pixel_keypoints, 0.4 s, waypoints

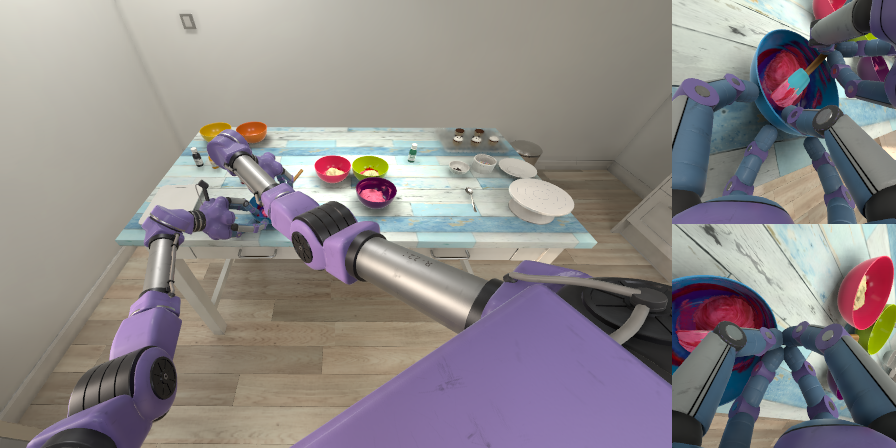R -182 -126 935, 35 24 90, 93 -19 -31, 7, tips 0 -14 177, 12 -3 178, -2 13 178, -13 1 177. L -276 -30 895, 57 -11 81, 33 -88 -35, 15, tips 0 10 179, 50 -1 181, 0 -25 179, -50 -1 181. Camera 671, 0 -70 -71

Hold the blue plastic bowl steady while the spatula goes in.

R427426503445447501449446504t500504498i492503496m502490495r507498496 L384490500418480502416490498t500497498i497501500m500499500r502501500
